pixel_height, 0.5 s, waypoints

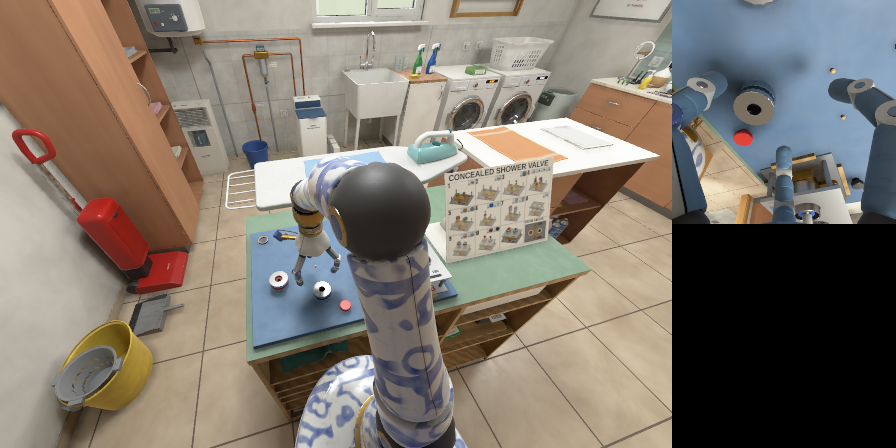R -59 584 441, 1 100 -1, 61 0 79, 94, tips 0 -62 147, 44 26 147, -45 26 147. Base. Camera 685, 0 68 73, 100 0 0

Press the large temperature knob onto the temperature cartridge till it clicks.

R281271087500472501477t500516500i493496500m508496500 B500500500
